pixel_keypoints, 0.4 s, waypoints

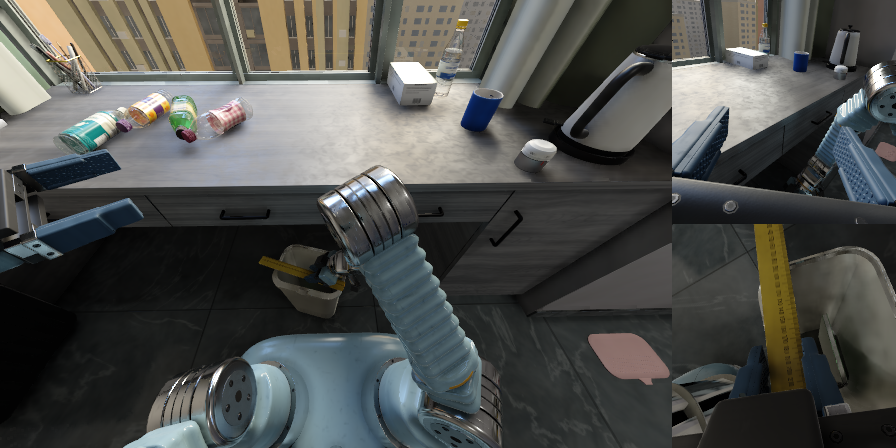R -79 164 738, -64 33 70, 33 -70 63, 33. L -271 -47 272, 76 -45 47, 64 65 -40, 94. Camera 1105, 0 -64 -77

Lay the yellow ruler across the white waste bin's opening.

R505558596483570605485563574 L134510501290486500267404500
